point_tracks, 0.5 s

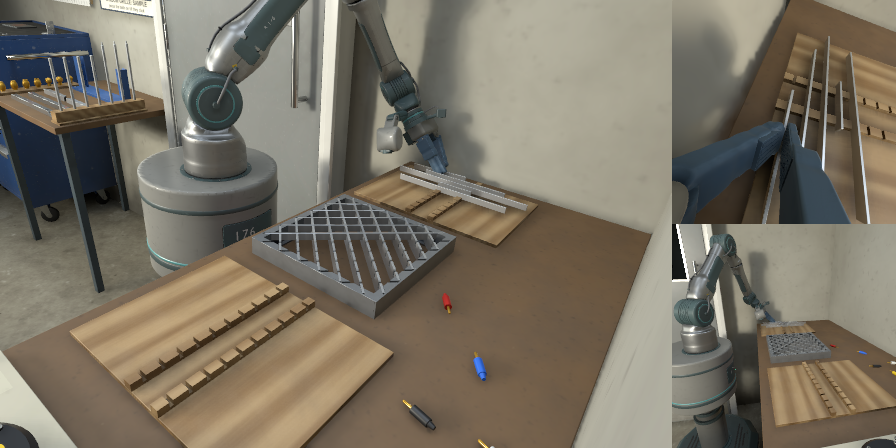R 281 -145 1209, 47 88 -1, -63 33 -71, 2. Base. Camera 1273, 6 -88 -47
0: (418.9, 129.5, 1.210)
1: (441.9, 167.9, 1.217)
2: (438.0, 169.9, 1.201)
base: (0.000, 0.000, 0.000)

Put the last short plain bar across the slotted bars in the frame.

0: (420.3, 116.0, 1.164)
1: (441.8, 157.4, 1.160)
2: (437.0, 158.8, 1.148)
